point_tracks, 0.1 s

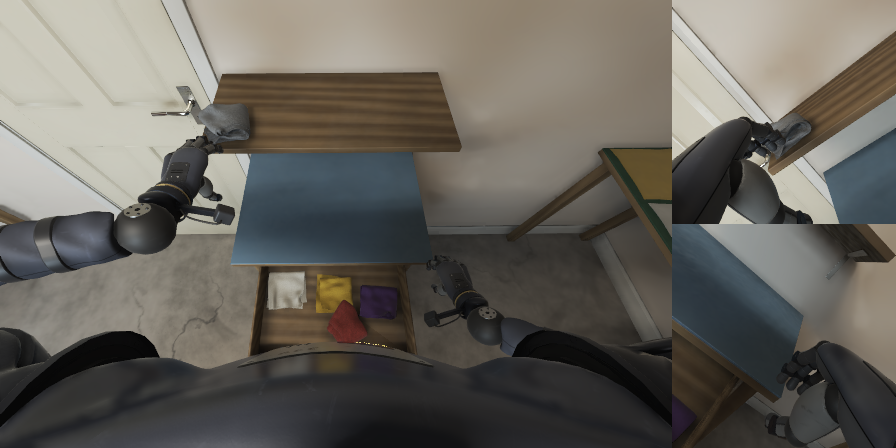R 275 150 735, -2 23 97, -9 -97 23, 36, tips 15 21 125, 21 73 125, 4 72 125, -13 73 122, -28 75 109. L -257 -109 559, 0 -6 100, 1 100 6, 86, tips 15 4 124, 21 -97 126, 4 -97 125, -12 -97 122, -27 -97 106. Base. Head 0 62. Camera 1601, 0 -47 -88
0: (451.7, 274.2, 0.618)
1: (434.0, 286.2, 0.729)
2: (430.5, 265.9, 0.742)
3: (0.015, 0.021, 0.125)
4: (0.021, 0.073, 0.125)
5: (0.004, 0.072, 0.125)
6: (-0.013, 0.073, 0.122)
7: (-0.028, 0.075, 0.109)
10: (183.7, 162.7, 0.440)
11: (216.6, 197.1, 0.562)
12: (215.1, 147.4, 0.556)
13: (0.015, 0.004, 0.124)
14: (0.021, -0.097, 0.126)
15: (0.004, -0.097, 0.125)
16: (-0.012, -0.097, 0.122)
17: (-0.027, -0.097, 0.106)
base: (0.000, 0.000, 0.000)
head: (-0.002, 1.080)

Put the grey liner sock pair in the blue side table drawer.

0: (451.7, 274.0, 0.619)
1: (434.0, 286.2, 0.729)
2: (430.5, 265.7, 0.742)
3: (0.015, 0.021, 0.124)
4: (0.021, 0.073, 0.126)
6: (-0.013, 0.072, 0.122)
10: (180.4, 131.7, 0.434)
11: (213.8, 176.5, 0.553)
12: (213.6, 126.9, 0.554)
14: (0.021, -0.098, 0.126)
16: (-0.012, -0.098, 0.122)
17: (-0.027, -0.098, 0.105)
